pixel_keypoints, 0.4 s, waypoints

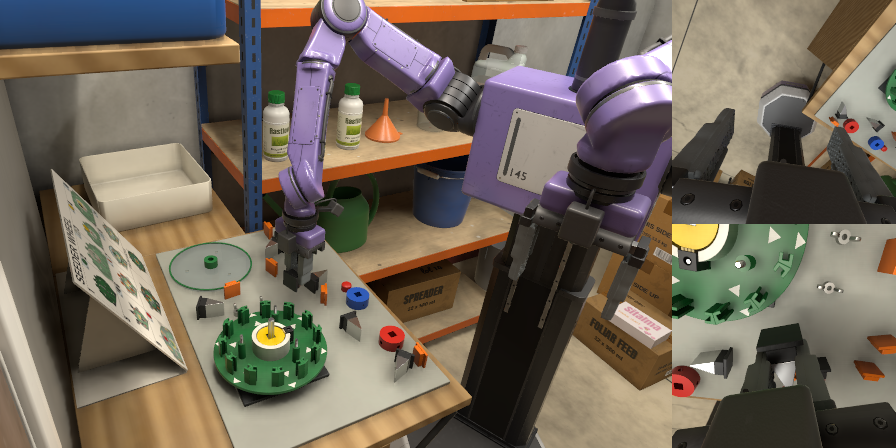R -78 104 1070, -7 85 52, -75 -39 53, 24. L 259 69 589, -7 85 52, -79 -36 49, 94. Base. Camera 770, 7 -85 -52

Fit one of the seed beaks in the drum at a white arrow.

R470524470472601478464595464 L759451499 B500500500
